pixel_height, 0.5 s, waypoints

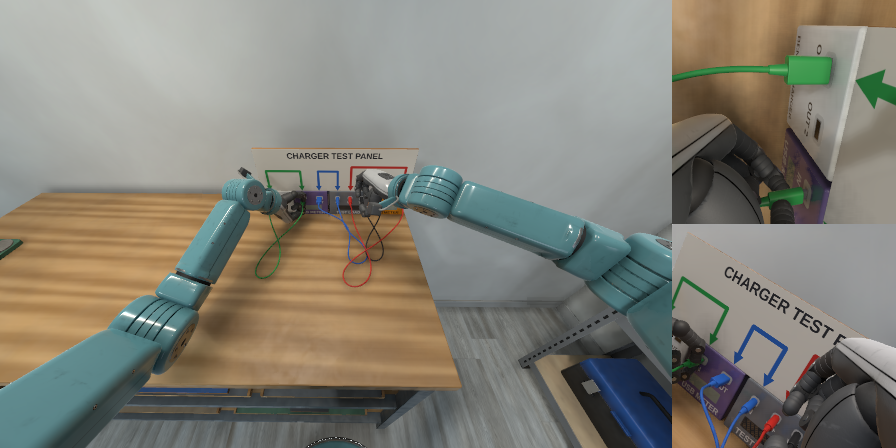R 57 342 444, -34 90 28, -19 -36 91, 11, tips 18 28 106, 17 65 108, 6 44 74. L -89 406 543, 66 11 74, 11 -99 6, 0, tips 14 -40 105, 18 -57 110, 6 -46 62. Base. Head 0 43. Camera 472, 0 68 73, 100 0 0

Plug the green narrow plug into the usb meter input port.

R358202129500500500522t549560477i507575492m498595541 L304196071502500500500t508474479i508530473m500500500 B500500500
